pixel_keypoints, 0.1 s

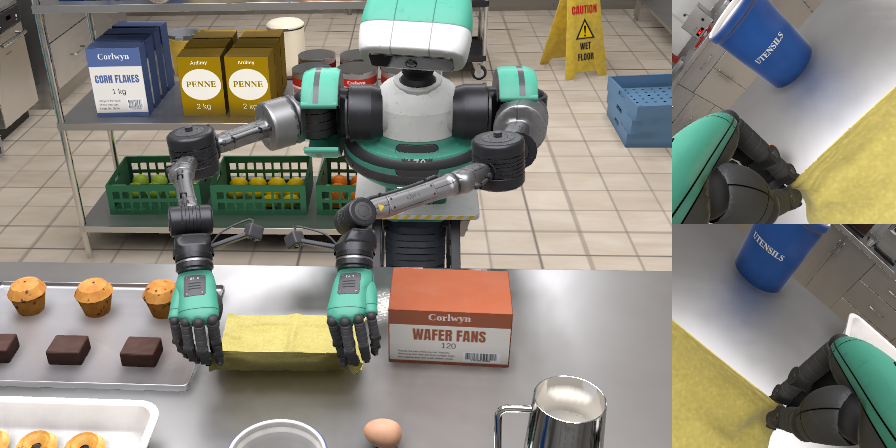R -193 210 1297, 11 93 35, 7 34 -94, 0, tips 15 42 126, 22 53 126, 4 49 126, -13 47 121, -28 49 109. L 20 209 1276, 13 94 32, 20 -34 92, 0, tips 15 -40 125, 22 -51 126, 4 -50 126, -13 -47 122, -27 -49 109. Camera 872, -4 -88 -48

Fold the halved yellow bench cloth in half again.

R365622495378720494377729493t501516495i498490497m501495497l500501500 L502621495512723493510732492t502484495i498509497m500503499r500499500l500500500
